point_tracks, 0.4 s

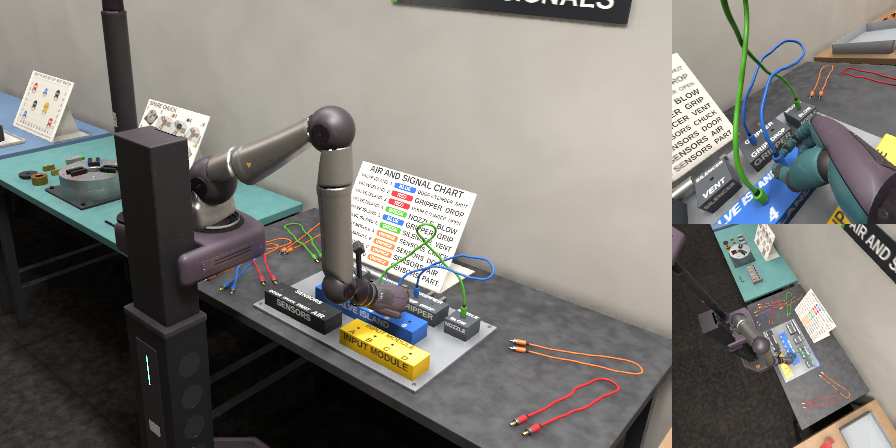R 145 188 1646, 12 25 96, 98 10 -15, 2, tips 16 36 124, 16 61 125, 7 45 63, -10 43 56, -22 42 51. Base. Camera 1726, 2 -92 -40
0: (391.1, 290.8, 1.530)
1: (388.7, 297.8, 1.647)
2: (397.5, 298.8, 1.644)
3: (0.016, 0.036, 0.124)
4: (0.016, 0.061, 0.125)
5: (0.007, 0.045, 0.063)
6: (-0.010, 0.043, 0.056)
7: (-0.022, 0.042, 0.051)
base: (0.000, 0.000, 0.000)

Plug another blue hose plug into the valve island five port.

0: (391.1, 291.2, 1.531)
1: (389.1, 298.3, 1.648)
2: (397.0, 299.2, 1.645)
3: (0.017, 0.048, 0.120)
4: (0.018, 0.048, 0.121)
6: (-0.011, 0.044, 0.055)
